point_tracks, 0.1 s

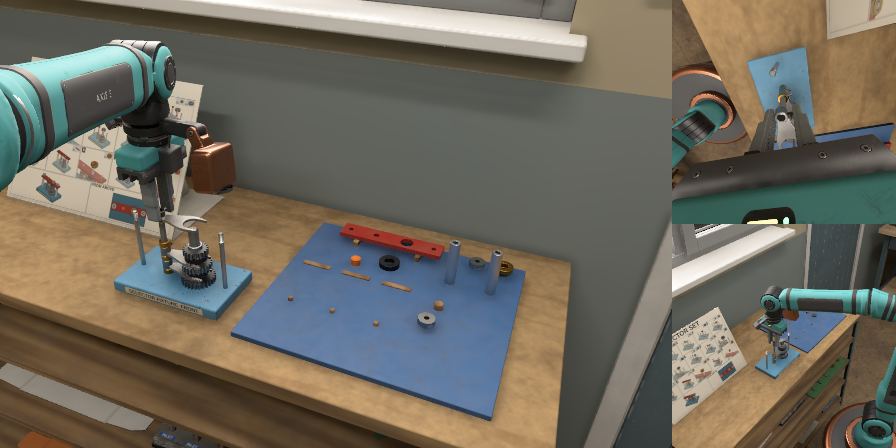R -283 -24 934, -3 85 52, 36 -48 80, 24. Base. Camera 619, 3 -85 -52
0: (148.9, 138.7, 0.872)
1: (151.0, 214.2, 0.916)
2: (167.6, 201.8, 0.952)
base: (0.000, 0.000, 0.000)

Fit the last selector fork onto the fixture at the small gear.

0: (149.6, 141.0, 0.876)
1: (153.9, 214.2, 0.926)
2: (165.9, 205.4, 0.950)
